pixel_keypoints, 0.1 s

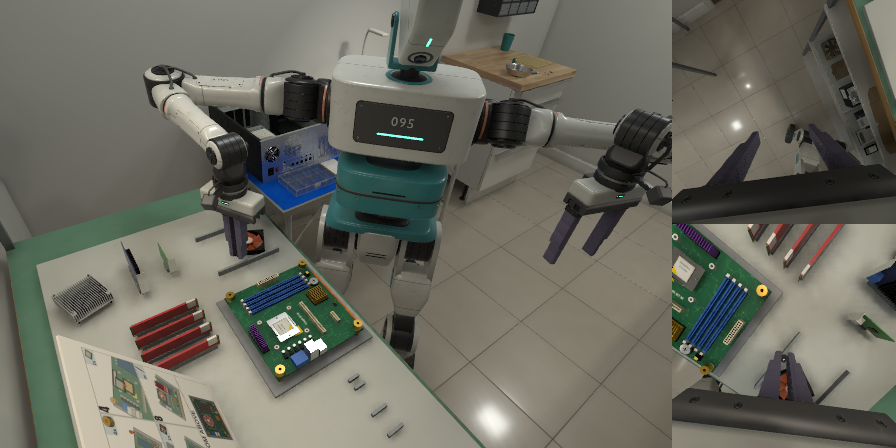R -226 62 915, -7 78 62, -92 -30 27, 11. L 470 56 789, -7 78 62, -95 14 -28, 90. Base. Camera 703, 7 -78 -63

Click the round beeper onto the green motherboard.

R417482468424547472416543469 L761467500
